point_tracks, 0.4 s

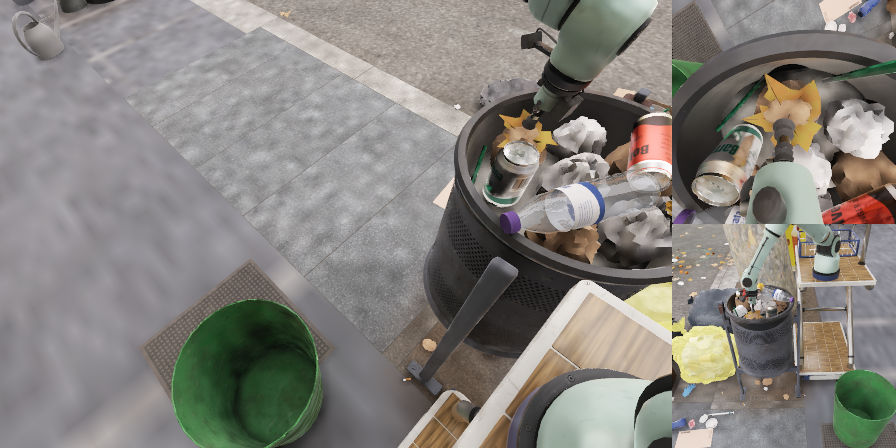R 350 -181 642, -2 42 91, 83 -49 25, 0. Camera 1368, -7 -55 -83
0: (568.5, 69.7, 0.533)
1: (523.8, 125.9, 0.639)
2: (531.4, 121.3, 0.644)

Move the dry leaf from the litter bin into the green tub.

0: (565.5, 76.1, 0.541)
1: (521.8, 130.4, 0.648)
2: (529.4, 125.8, 0.653)
